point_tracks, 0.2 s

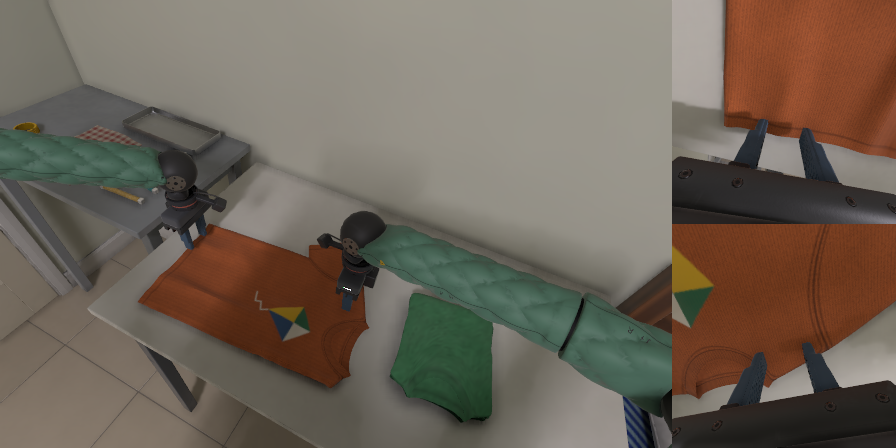R 34 165 789, -8 70 71, 37 -64 67, 45. L -353 34 868, -8 69 72, -37 65 -67, 40. Base. Camera 711, 9 -69 -71
0: (356.6, 262.8, 0.704)
1: (344.9, 306.5, 0.767)
2: (354.5, 284.4, 0.811)
10: (183.8, 201.5, 0.782)
11: (186.9, 244.8, 0.848)
12: (202.2, 228.8, 0.888)
base: (0.000, 0.000, 0.000)

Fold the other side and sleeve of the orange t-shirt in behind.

0: (356.1, 265.5, 0.712)
1: (344.7, 308.6, 0.775)
2: (354.2, 286.6, 0.819)
10: (185.3, 205.1, 0.790)
11: (188.4, 247.8, 0.856)
12: (203.4, 231.7, 0.896)
